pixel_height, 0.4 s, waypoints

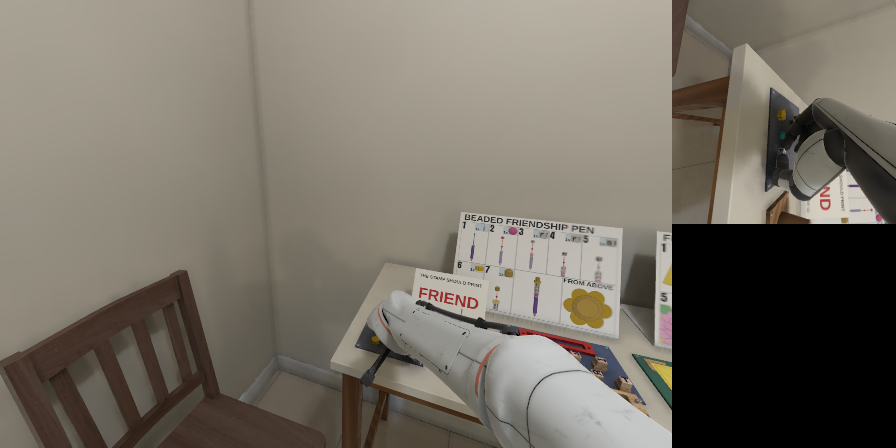R 177 531 595, 55 79 28, -46 0 89, 0, tips 25 50 154, 26 80 156, 9 62 104, -14 57 93, -30 55 83. Base. Camera 540, 0 32 95, 100 0 0

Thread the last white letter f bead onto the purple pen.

R406331052500498500500t500503499i500497499m500499493r500500493l501501494 B500500500
